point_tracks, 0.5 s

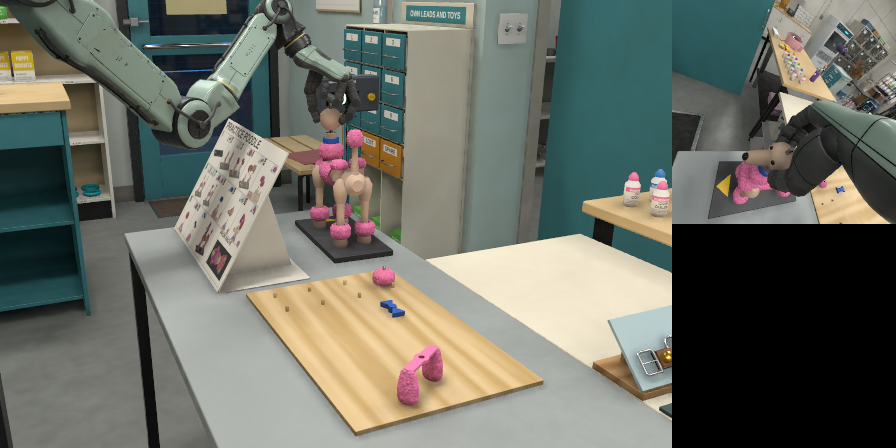R -11 -250 1589, 1 93 36, 99 4 -13, 42, tips 20 23 148, 31 84 150, 8 84 149, -14 51 67. Camera 1327, 0 -95 -32
0: (329.9, 62.3, 1.545)
1: (317.1, 114.7, 1.593)
2: (343.6, 115.3, 1.584)
3: (0.020, 0.023, 0.148)
4: (0.031, 0.084, 0.150)
5: (0.008, 0.084, 0.149)
6: (-0.014, 0.051, 0.067)

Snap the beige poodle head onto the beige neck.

0: (330.0, 69.7, 1.552)
1: (320.6, 121.8, 1.597)
2: (340.1, 122.3, 1.591)
3: (0.022, 0.055, 0.140)
4: (0.029, 0.066, 0.145)
5: (0.007, 0.070, 0.145)
